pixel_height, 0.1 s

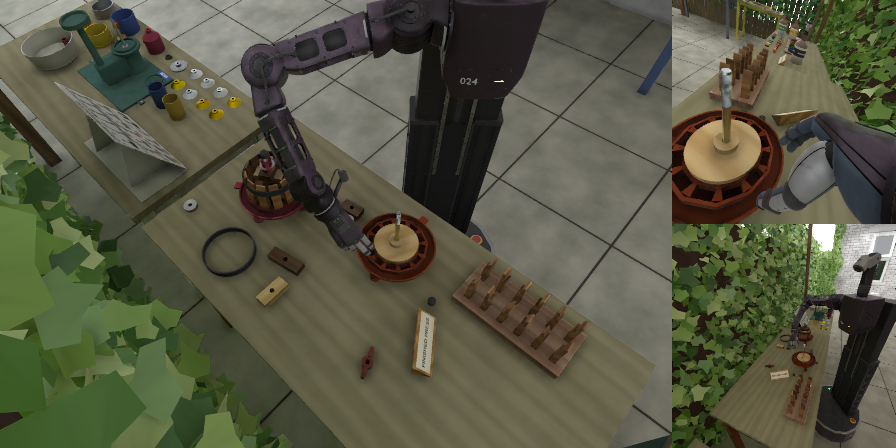R -1 932 568, 30 93 22, 52 3 -85, 58, tips 12 5 105, 19 75 106, 5 75 105, -8 33 56, -18 33 50. Base. Camera 1082, -5 83 55, 100 7 0

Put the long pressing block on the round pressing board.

R337239142504536503495t500506500i500499500m500499500r500500500l500500500 B500500500
